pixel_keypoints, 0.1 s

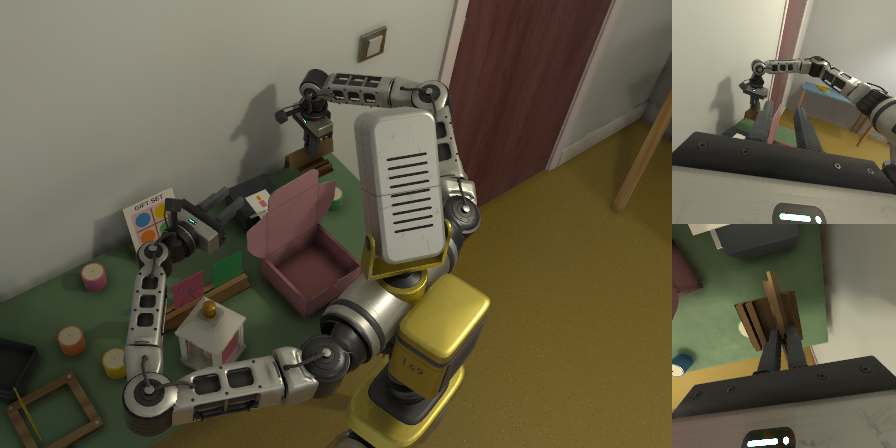R -65 -195 2041, -7 64 77, -58 -65 49, 10. L -212 -51 1595, 61 -58 54, 79 50 -35, 30. Base. Camera 1592, 7 -64 -76

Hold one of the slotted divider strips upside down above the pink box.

R471334473471392475466383473 L352513500 B500500500
